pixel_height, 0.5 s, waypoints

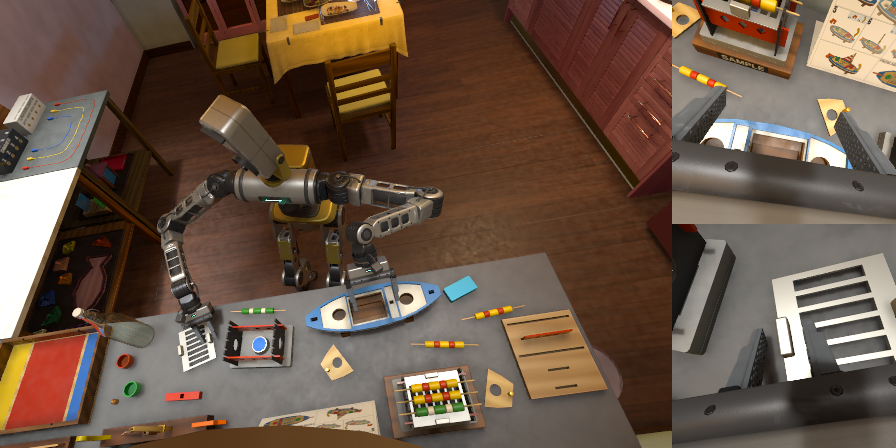R -653 1196 284, 27 71 -66, -93 0 -38, 36. L -26 942 307, 13 73 -67, -98 0 -19, 110. Base. Camera 1226, -13 85 52, 99 15 0

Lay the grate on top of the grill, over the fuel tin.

R206335041500500500464 B500500500
